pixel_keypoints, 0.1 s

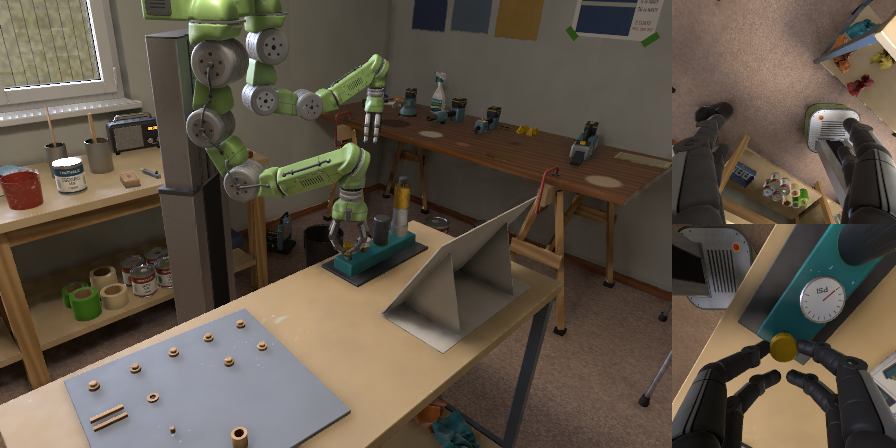R 34 66 1362, -3 90 43, 99 9 -11, 26, tips 18 -21 146, 18 22 147, -18 10 143, -18 -11 144. L 143 -348 1899, -3 90 44, -17 43 -89, 126, tips 18 74 147, 18 -74 147, -18 -74 147, -18 74 147. Base. Camera 751, 2 -90 -44

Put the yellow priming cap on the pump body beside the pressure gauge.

R513476500506533500516536501t500509497i500486496m500498500r500502499 B500500500
